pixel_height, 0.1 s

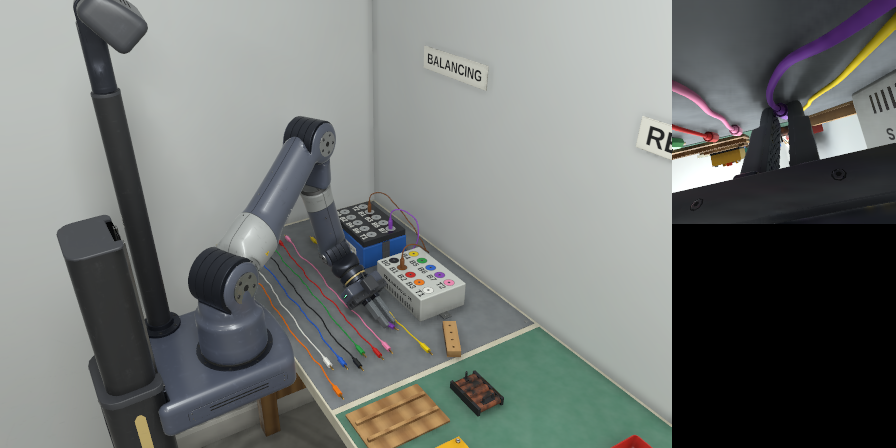R 86 951 1184, 56 57 -59, 73 0 69, 10. Base. Camera 966, -2 49 87, 100 4 0

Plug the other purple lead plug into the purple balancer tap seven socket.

R386313036500501501490 B500500500
